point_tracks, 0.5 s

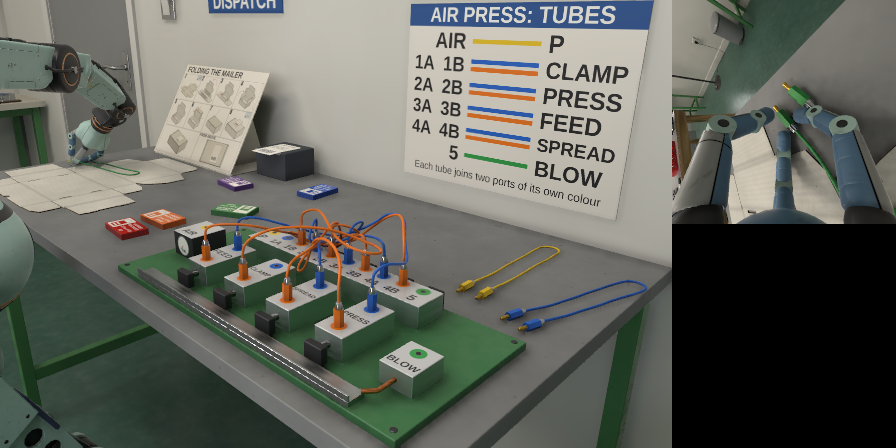R -761 -194 1716, -67 54 51, 62 78 -2, 26, tips 0 -21 147, 18 10 146, -18 10 146. Base. Camera 406, 0 -94 -34
0: (94.8, 131.6, 1.655)
1: (71.4, 150.8, 1.717)
2: (81.0, 163.0, 1.716)
3: (0.000, -0.021, 0.147)
4: (0.018, 0.010, 0.146)
5: (-0.018, 0.010, 0.146)
base: (0.000, 0.000, 0.000)

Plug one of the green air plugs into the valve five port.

0: (94.7, 135.1, 1.659)
1: (71.1, 153.7, 1.721)
2: (81.2, 166.6, 1.720)
4: (0.020, 0.012, 0.148)
5: (-0.019, 0.012, 0.147)
